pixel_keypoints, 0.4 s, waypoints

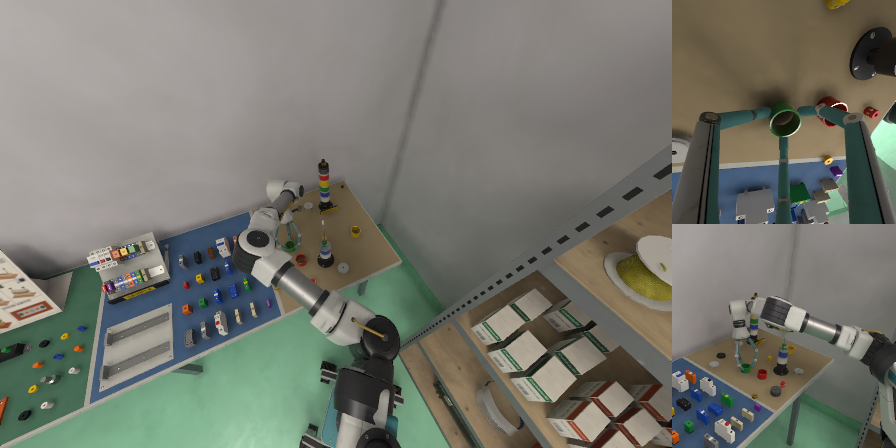R -219 100 1071, 5 82 57, 16 55 -82, 46, tips 0 -29 199, 26 15 199, -25 14 199. Base. Head -74 53. Camera 948, 0 -60 -80

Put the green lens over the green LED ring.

R448480425453509426453519435t500509498i487493497m513493497 B500500500
